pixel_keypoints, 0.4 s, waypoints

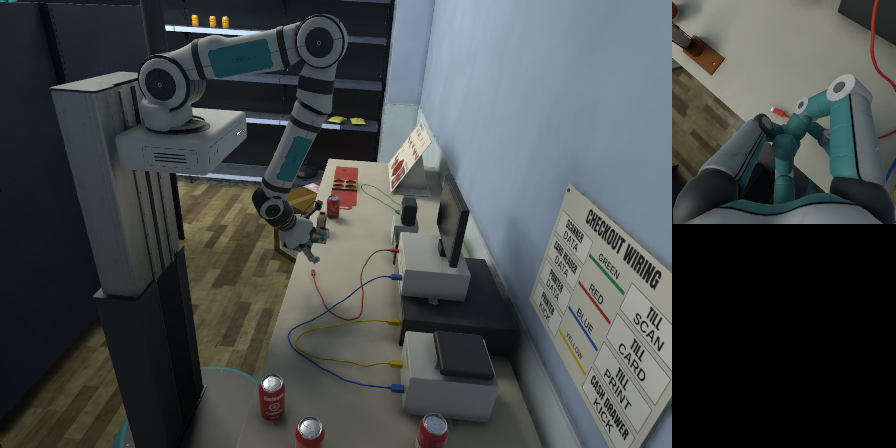R -72 74 1236, 41 52 75, -27 86 -44, 35, tips 0 17 120, 19 -10 106, 23 32 146, 13 -17 87, -37 -12 146. Base. Camera 760, 5 -88 -46

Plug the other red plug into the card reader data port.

R446525488459531504461560503t500503498i500500499m500500500r499500501l500500500 B500500500
